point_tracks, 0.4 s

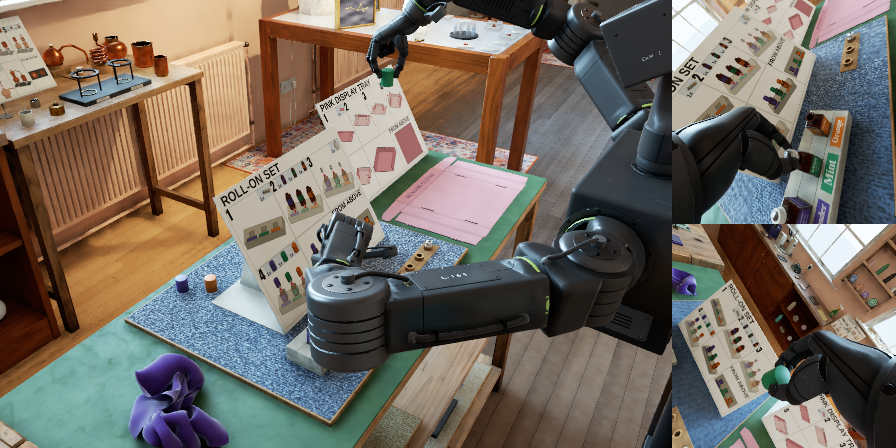R 105 -307 1221, 0 85 52, -99 -6 11, 18, tips 13 23 105, 20 54 105, 5 54 105, -9 36 47, -18 35 42. L 5 122 1130, 0 86 52, 26 50 -83, 5, tips 14 -26 105, 14 -49 106, 6 -38 53, -9 -36 47, -18 -35 43. Base. Camera 1678, 0 -85 -52
0: (389.4, 9.7, 1.158)
1: (396.2, 71.5, 1.219)
2: (377.2, 70.8, 1.223)
3: (0.013, 0.023, 0.105)
4: (0.020, 0.054, 0.105)
5: (0.005, 0.054, 0.105)
6: (-0.009, 0.036, 0.047)
7: (-0.018, 0.035, 0.042)
10: (337.4, 233.9, 1.068)
11: (339.2, 292.0, 1.120)
12: (335.7, 284.2, 1.141)
13: (0.014, -0.026, 0.105)
14: (0.014, -0.049, 0.106)
15: (0.006, -0.038, 0.053)
16: (-0.009, -0.036, 0.047)
17: (-0.018, -0.035, 0.043)
base: (0.000, 0.000, 0.000)

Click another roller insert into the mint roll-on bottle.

0: (389.3, 9.7, 1.159)
1: (392.3, 71.4, 1.220)
2: (380.8, 71.0, 1.223)
3: (0.014, 0.037, 0.101)
4: (0.019, 0.047, 0.103)
5: (0.005, 0.049, 0.103)
10: (336.8, 238.9, 1.075)
11: (338.3, 295.7, 1.128)
12: (335.4, 289.4, 1.145)
13: (0.015, -0.036, 0.102)
14: (0.015, -0.039, 0.102)
